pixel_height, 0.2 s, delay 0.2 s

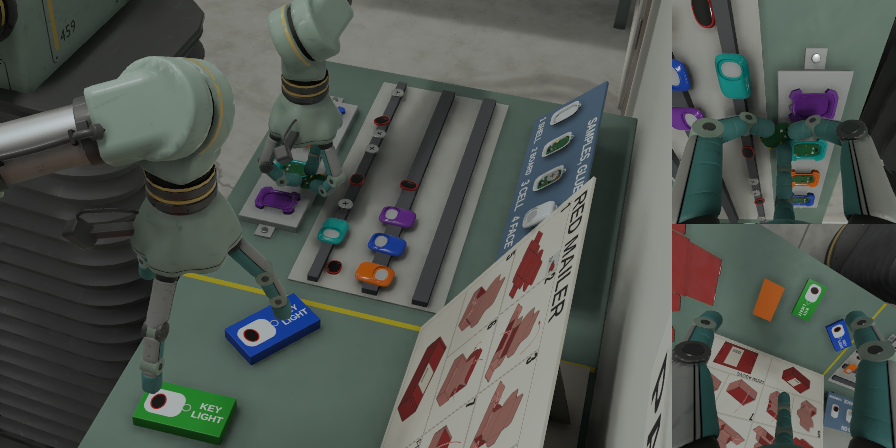R -119 726 687, 0 100 0, 36 0 93, 142, tips 0 -82 147, 71 41 147, -71 41 147. L -23 921 1121, 1 100 0, -97 1 -22, 19, tips 0 14 132, 18 -10 132, -16 -9 132. Camera 946, 1 66 75, 100 -2 0

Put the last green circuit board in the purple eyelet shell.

R194315220500500500500 L272191016500561501485t500499499i498501499m502501498
